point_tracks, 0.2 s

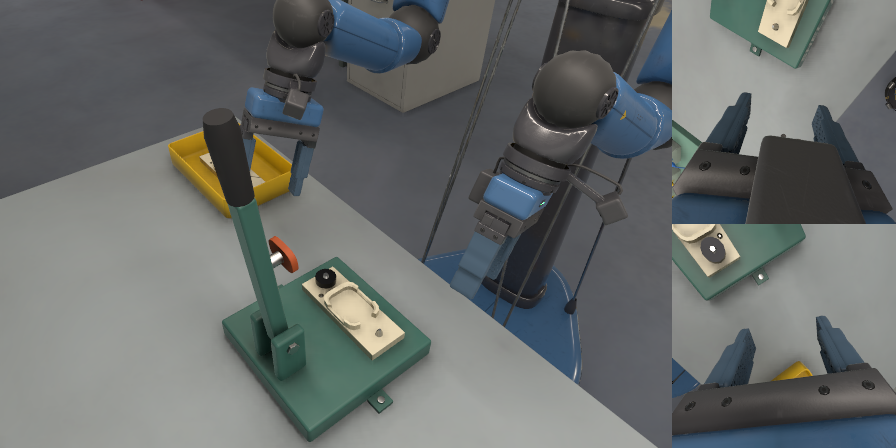R -95 -59 735, -24 90 37, -90 -6 -43, 70. L 166 58 609, -32 86 40, 55 -18 82, 72. Base. Camera 590, 1 -75 -66
0: (285.2, 97.3, 0.691)
1: (297.4, 184.4, 0.754)
2: (236.3, 178.1, 0.716)
10: (524.7, 181.3, 0.561)
11: (489.2, 263.6, 0.646)
12: (463.1, 283.7, 0.571)
base: (0.000, 0.000, 0.000)

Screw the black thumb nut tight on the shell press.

0: (281.9, 91.4, 0.699)
1: (291.8, 179.6, 0.758)
2: (231.0, 170.4, 0.720)
10: (524.6, 181.4, 0.561)
11: (489.3, 263.6, 0.647)
12: (463.0, 283.9, 0.571)
